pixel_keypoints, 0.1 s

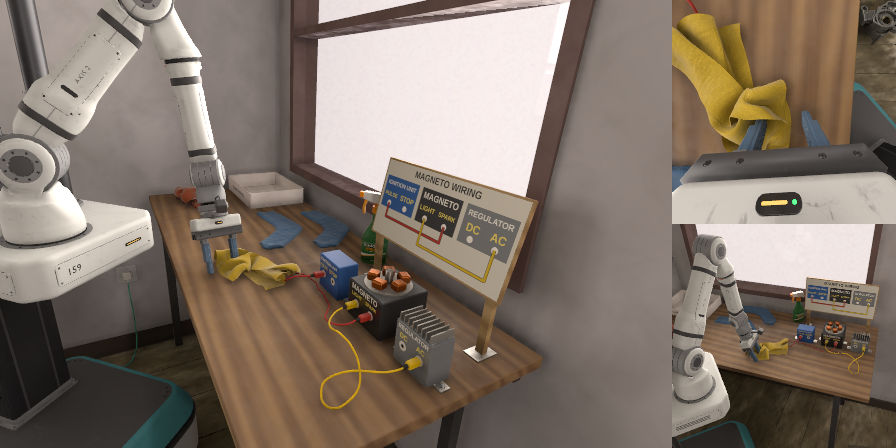R -276 102 929, 14 99 8, -82 16 -55, 50. Base. Camera 449, 5 -94 -35

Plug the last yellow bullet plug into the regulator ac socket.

R379488500393559488380563512
